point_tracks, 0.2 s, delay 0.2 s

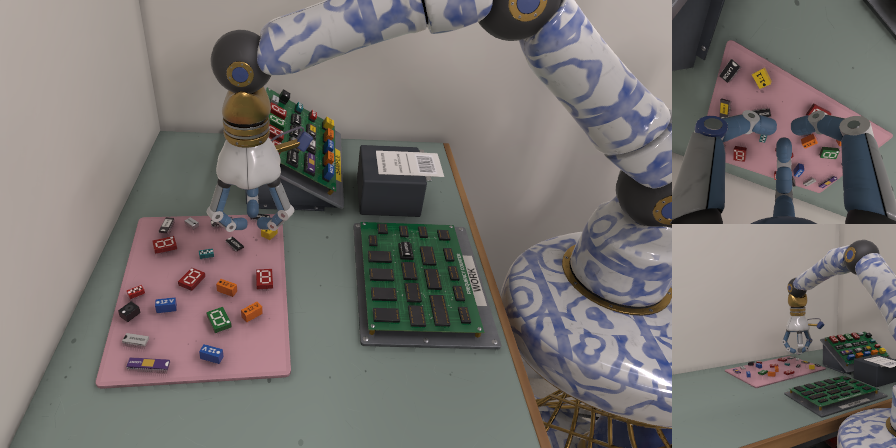R -125 -1 814, -5 77 64, 9 64 -77, 19, tips 0 -18 132, 15 9 133, -15 9 133. Base. Camera 594, 6 -77 -63
0: (247.3, 154.0, 0.738)
1: (252.0, 214.2, 0.829)
2: (251.4, 230.6, 0.799)
3: (0.000, -0.018, 0.132)
4: (0.015, 0.009, 0.133)
5: (-0.015, 0.009, 0.133)
base: (0.000, 0.000, 0.000)

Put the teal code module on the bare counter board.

0: (203.8, 169.5, 0.750)
1: (205.0, 228.7, 0.837)
2: (217.8, 242.1, 0.815)
